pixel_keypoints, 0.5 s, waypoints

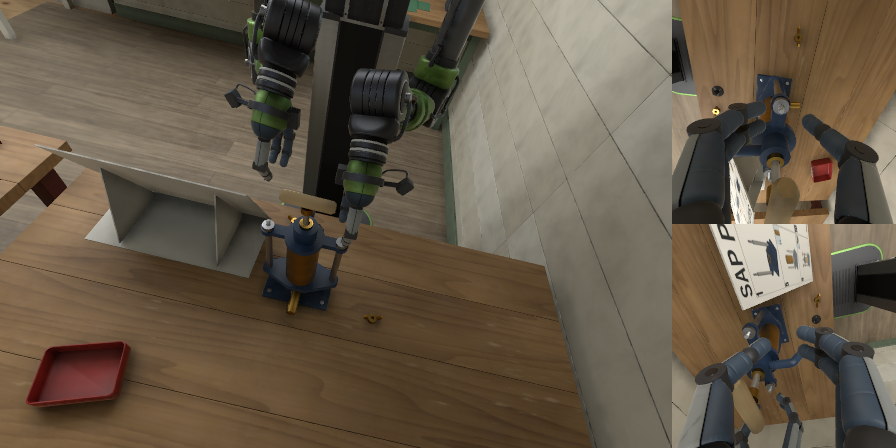R -119 -111 610, -14 60 78, 31 -73 62, 28, tips 0 -23 146, 12 22 146, -12 22 146. L 23 7 600, -16 68 71, -10 71 -70, 39, tips 0 29 146, 12 -28 146, -12 -28 147. Base. Camera 742, 14 -60 -79

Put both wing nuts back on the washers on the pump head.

R480310606471398596478379587t500500500i500500500m500500500 L552515617537589610535549605t500501500i500500500m500499500 B500500500
